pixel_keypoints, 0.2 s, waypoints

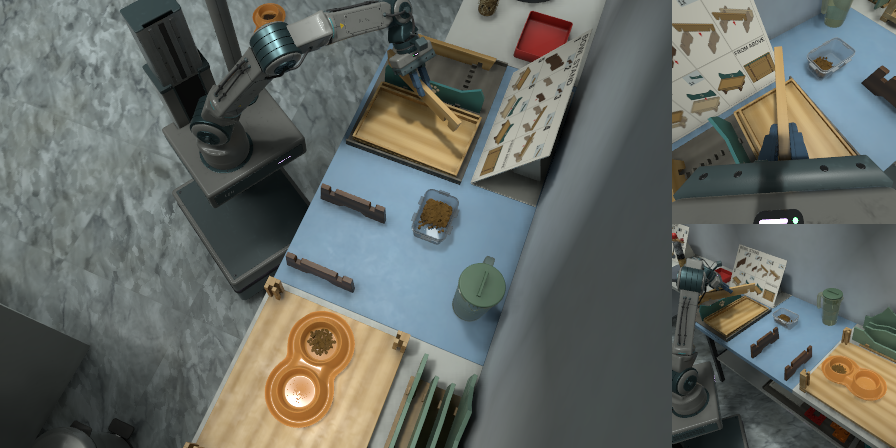R 241 -367 1572, 41 77 49, -81 55 -19, 13. Base. Camera 1502, -4 -39 -92

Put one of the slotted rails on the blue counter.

R562283481574345478568348481 B500500500
